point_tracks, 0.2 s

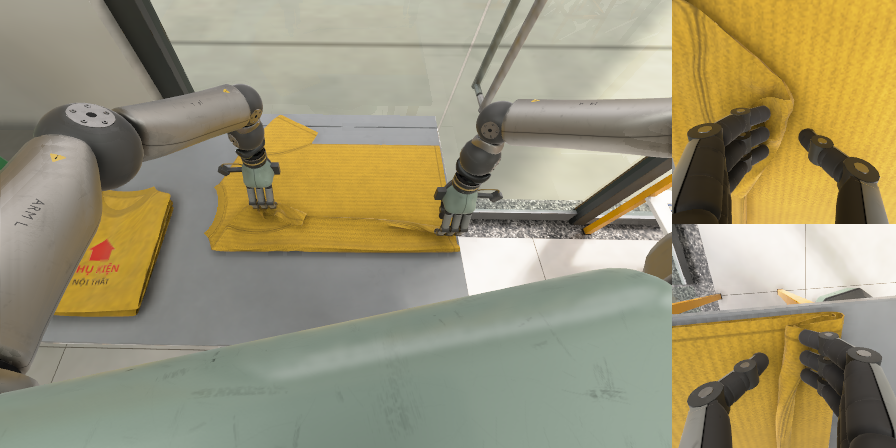R 292 -5 807, -1 57 82, -1 82 -57, 31, tips 0 -25 145, 23 24 147, 0 24 147, -23 24 147. L -194 -79 847, 0 51 86, 0 -86 51, 29, tips 0 24 145, 23 -23 147, 0 -23 146, -23 -23 147. Base. Head -11 62. Camera 753, 0 -47 -88
0: (459.6, 191.7, 0.709)
1: (442.1, 213.3, 0.822)
2: (445.9, 229.0, 0.792)
3: (0.000, -0.025, 0.145)
4: (0.023, 0.024, 0.147)
5: (0.000, 0.024, 0.147)
6: (-0.023, 0.024, 0.147)
10: (256.6, 166.3, 0.744)
11: (267.0, 188.0, 0.860)
12: (264.9, 202.3, 0.835)
13: (0.000, 0.024, 0.145)
14: (0.023, -0.023, 0.147)
15: (0.000, -0.023, 0.146)
16: (-0.023, -0.023, 0.147)
base: (0.000, 0.000, 0.000)
head: (-0.198, 1.082)

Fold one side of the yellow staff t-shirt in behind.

0: (460.5, 186.5, 0.705)
1: (442.2, 205.5, 0.823)
2: (446.2, 223.8, 0.792)
3: (0.000, -0.030, 0.145)
4: (0.023, 0.028, 0.147)
5: (0.000, 0.028, 0.147)
6: (-0.023, 0.028, 0.147)
10: (256.5, 159.6, 0.744)
11: (267.0, 180.5, 0.862)
12: (264.8, 196.5, 0.835)
13: (0.000, 0.029, 0.145)
14: (0.023, -0.027, 0.147)
15: (0.000, -0.027, 0.146)
16: (-0.023, -0.027, 0.147)
head: (-0.196, 1.081)
